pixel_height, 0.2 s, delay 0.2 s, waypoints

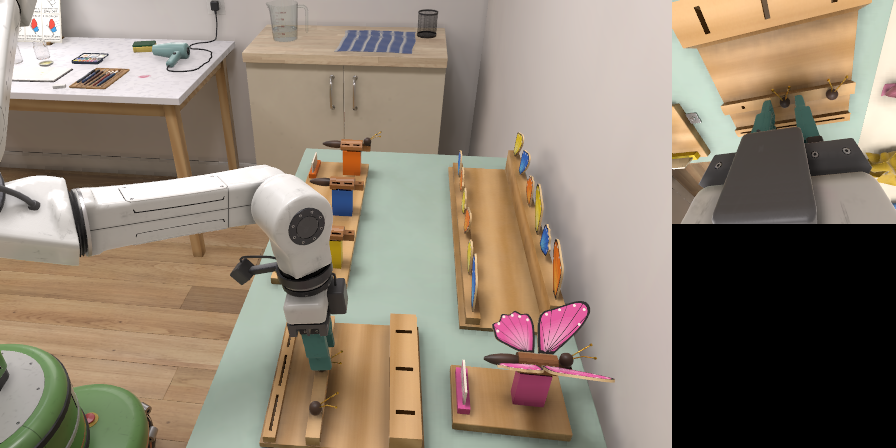R -29 575 539, 12 99 -2, -9 -1 -100, 31. Base. Camera 638, -1 56 83, 100 2 0

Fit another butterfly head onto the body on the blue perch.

R323360041500500500500 B500500500
